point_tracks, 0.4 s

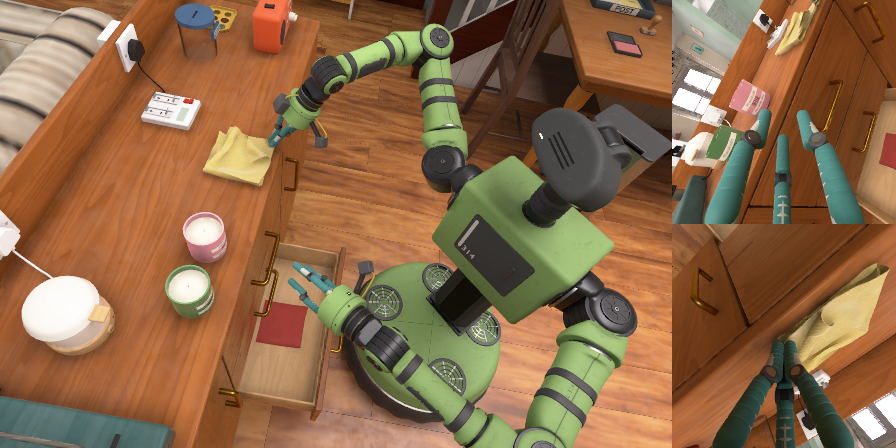R -157 -209 1037, -61 51 60, -11 69 -71, 2. L -72 101 831, -71 -52 48, 65 -21 73, 34. Camera 1383, 13 -54 -83
0: (299.6, 108.0, 0.965)
1: (273.9, 138.0, 1.045)
2: (272.0, 142.8, 1.029)
10: (341.8, 309.7, 0.774)
11: (308.7, 269.0, 0.851)
12: (289.6, 277.0, 0.811)

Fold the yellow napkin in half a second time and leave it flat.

0: (285.0, 105.6, 0.951)
1: (271.9, 137.9, 1.049)
2: (269.7, 147.4, 1.025)
10: (341.7, 309.7, 0.774)
11: (308.6, 269.0, 0.851)
12: (289.5, 277.0, 0.811)
